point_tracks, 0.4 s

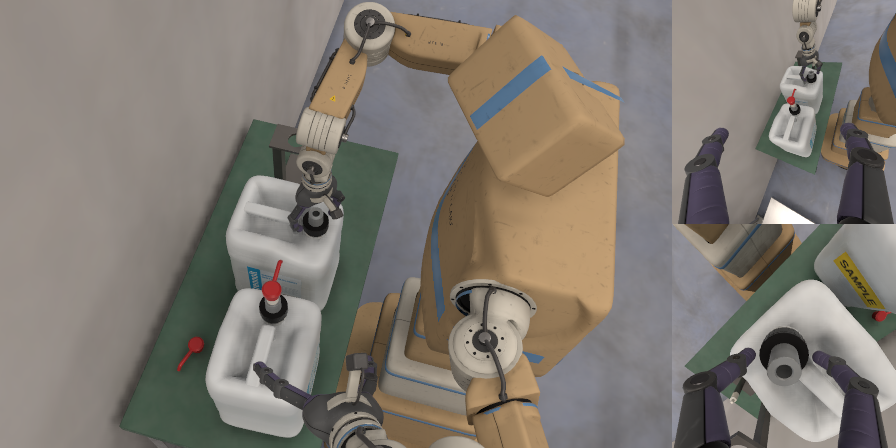R -45 -11 1361, -4 51 86, -86 42 -29, 66, tips 0 -41 146, 0 41 147. L -26 189 815, -31 -29 91, 94 2 33, 126, tips 0 75 146, 0 -74 147. Base. Camera 2072, 4 -51 -86
0: (315.5, 187.5, 1.258)
1: (331.6, 209.8, 1.373)
2: (297.7, 226.3, 1.348)
3: (0.000, -0.041, 0.146)
4: (0.000, 0.041, 0.147)
10: (344.6, 418.1, 0.706)
11: (366.5, 363.2, 0.839)
12: (260.9, 369.2, 0.791)
13: (0.000, 0.075, 0.146)
14: (0.000, -0.074, 0.147)
base: (0.000, 0.000, 0.000)

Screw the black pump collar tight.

0: (315.4, 188.1, 1.259)
1: (319.3, 203.1, 1.384)
2: (309.9, 234.8, 1.341)
4: (0.000, 0.040, 0.147)
10: (344.6, 418.1, 0.706)
11: (366.6, 363.2, 0.838)
12: (260.9, 369.2, 0.791)
